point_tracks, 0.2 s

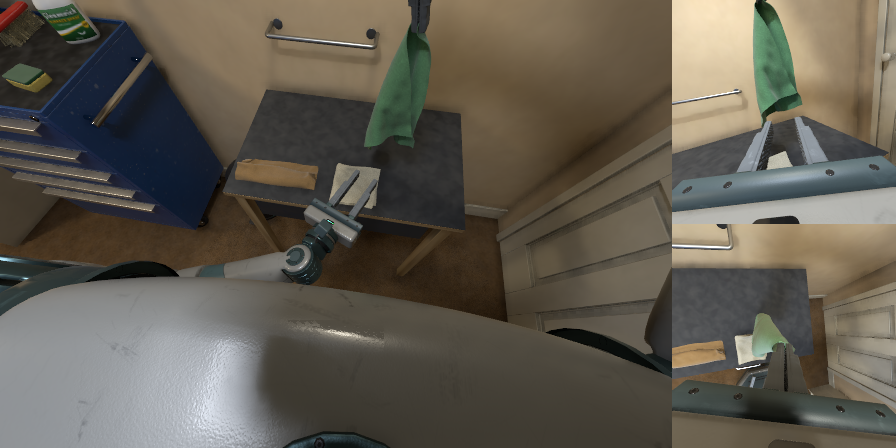R 146 -351 428, 28 27 92, 89 29 -36, 2. L 70 -108 616, 55 -75 37, 84 50 -22, 39. Base. Camera 1471, 0 -41 -91
0: (422.7, -75.7, 0.317)
1: (413.2, 20.2, 0.432)
2: (425.9, 20.2, 0.424)
10: (336.9, 215.4, 0.573)
11: (373.4, 185.1, 0.610)
12: (353.0, 174.3, 0.623)
base: (0.000, 0.000, 0.000)

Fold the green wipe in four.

0: (422.8, -75.8, 0.317)
1: (413.7, 20.1, 0.431)
2: (425.4, 20.1, 0.424)
10: (336.9, 215.4, 0.573)
11: (373.5, 185.2, 0.610)
12: (352.9, 174.2, 0.623)
